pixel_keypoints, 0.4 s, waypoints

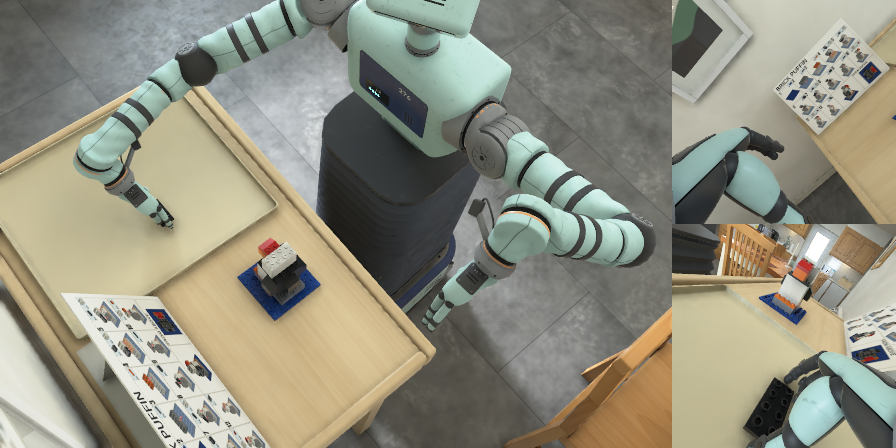R -391 -25 1615, 12 29 95, 66 70 -29, 49, tips 13 -3 104, 13 80 104, 5 37 63. L 183 129 1189, -7 44 89, 72 -60 35, 81, tips 13 10 103, 18 -89 104, 3 -90 105. Base. Camera 2324, 7 -45 -89

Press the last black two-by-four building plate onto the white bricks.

R303456503316469502332496504t499508492i500493491m500500500 L627575500 B500500500
